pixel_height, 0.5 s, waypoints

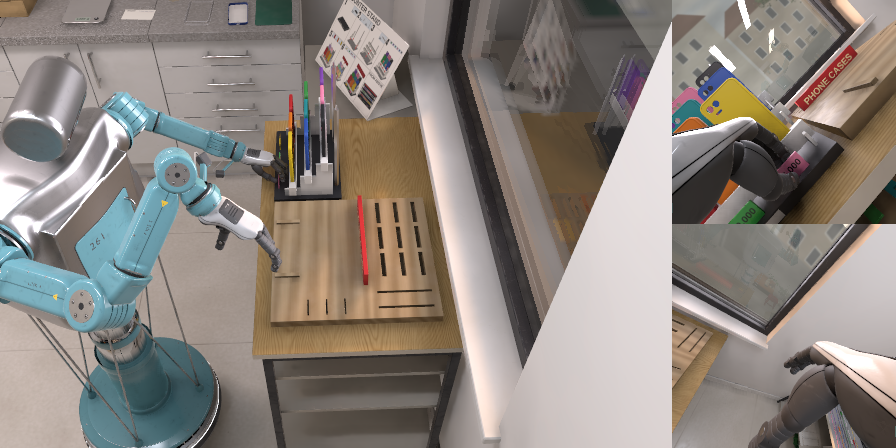R -170 940 767, 0 100 0, 94 0 -35, 96, tips 15 -12 123, 21 106 124, 4 106 125. L -191 1428 1470, 48 88 -1, -87 48 10, 12, tips 15 -34 123, 21 -63 125, 4 -60 125. Base. Camera 1466, 0 75 67, 100 0 0

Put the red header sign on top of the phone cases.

R247252526 L270170088499499503506t499506501i500501500m500500500 B500500500
